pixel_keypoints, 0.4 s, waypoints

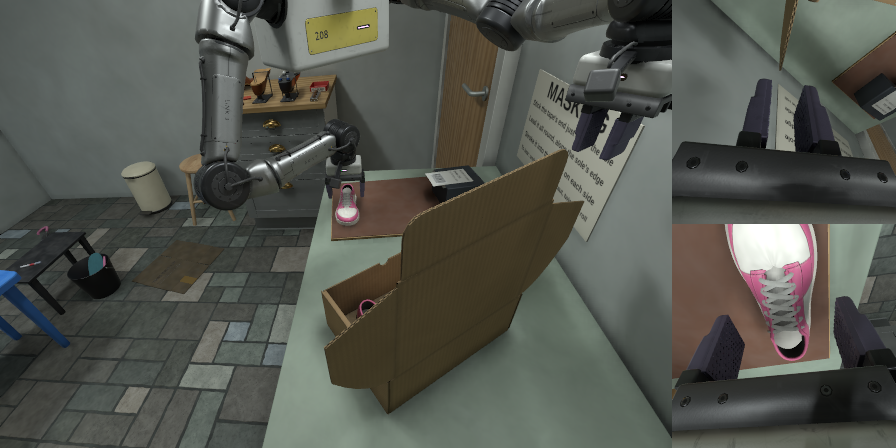R 30 -97 937, 9 75 65, -99 4 9, 82. L 346 -106 419, 9 80 60, -50 -48 72, 24. Base. Camera 564, -9 -79 -60

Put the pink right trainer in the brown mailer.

R507414525520465525499467521 L805222500 B500500500
